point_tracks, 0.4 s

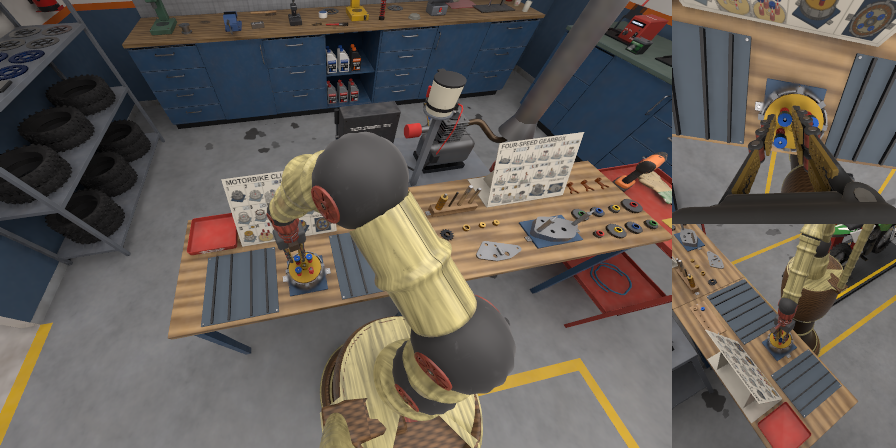R -146 120 889, 0 56 83, 92 -33 23, 26. Base. Camera 925, 0 -56 -83
0: (290.2, 239.3, 0.789)
1: (289.1, 258.0, 0.884)
2: (301.0, 253.5, 0.894)
base: (0.000, 0.000, 0.000)

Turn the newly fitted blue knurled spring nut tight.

0: (290.2, 239.3, 0.789)
1: (290.9, 257.3, 0.885)
2: (299.3, 254.1, 0.892)
